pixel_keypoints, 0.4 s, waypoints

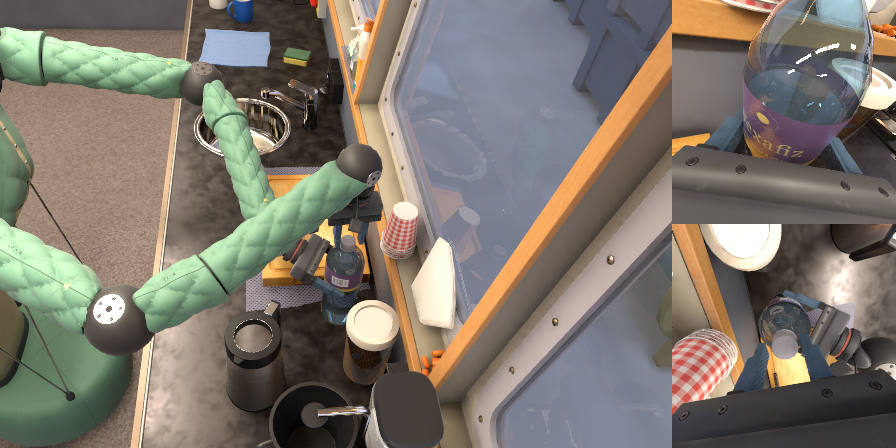R 28 33 1223, -8 68 73, -97 11 -20, 42. L 22 130 1323, 85 52 7, -35 67 -66, 82. Camera 1199, 7 -68 -73

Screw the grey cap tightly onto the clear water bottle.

R517464500518508511506536489 L465541499502602501514559497
